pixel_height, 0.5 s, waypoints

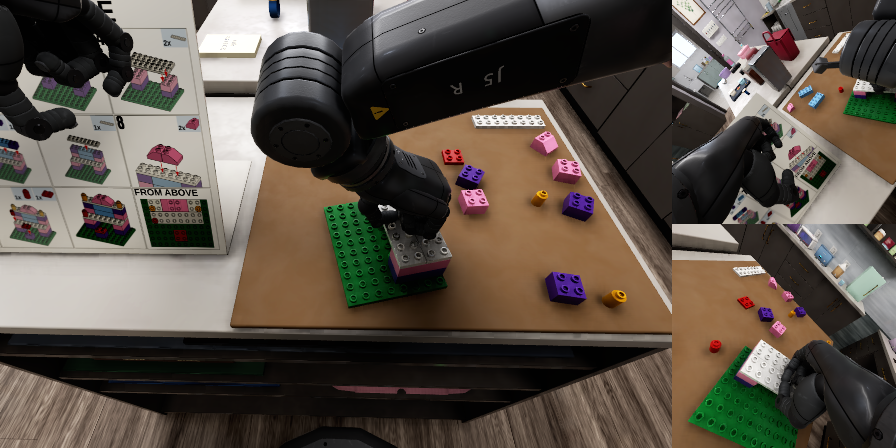R 76 329 250, 0 100 1, 98 0 21, 0, tips 17 39 105, 20 51 105, 6 44 74, -10 40 66, -21 39 60. L -210 166 248, 0 100 0, -37 0 -93, 21, tips 16 -22 107, 17 -72 108, 7 -44 74, -10 -41 66, -21 -39 59. Base. Head 2 42. Camera 387, 0 80 60, 100 0 0

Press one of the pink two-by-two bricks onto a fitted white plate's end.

R423201080500504500519t500485502i497522503m500500500r500500500l500500500 L095110221500500500501t501500500i500500500m500500500r500500500l500500500 B500500500 E500500
